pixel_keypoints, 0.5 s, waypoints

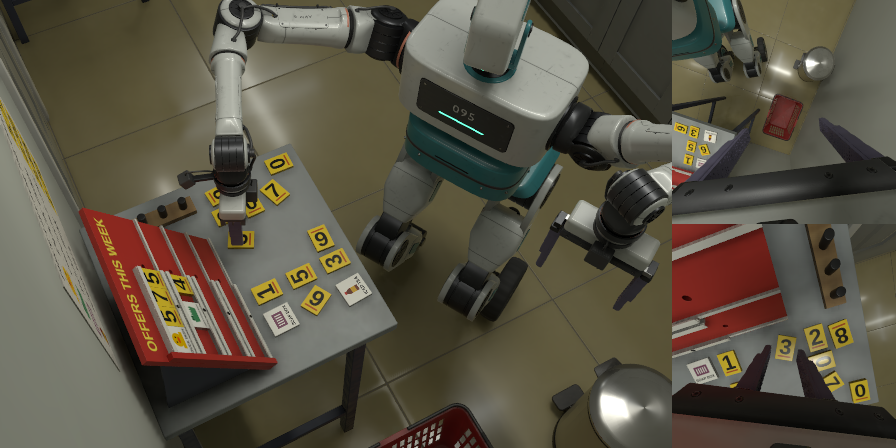R -201 8 1603, -6 51 86, -3 -86 51, 48. L 401 91 1284, -2 49 87, 83 49 -26, 128. Camera 1464, 2 -49 -87

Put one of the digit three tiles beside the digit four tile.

R399476527404541527406498526 L765530500
